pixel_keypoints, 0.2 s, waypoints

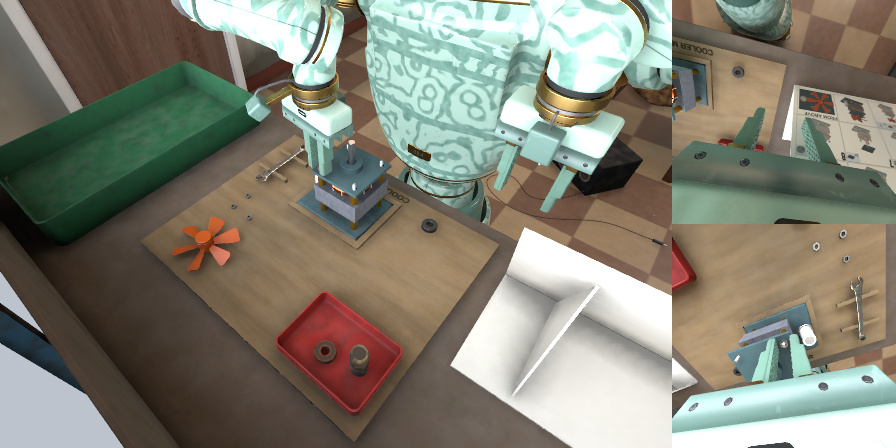R -26 -101 642, 3 65 76, -66 -56 50, 18. L 246 -44 504, 3 65 76, 76 48 -44, 52. Base. Camera 1375, -3 -65 -76

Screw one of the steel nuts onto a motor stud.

R478312500494412508472405492 L726327500 B500500500
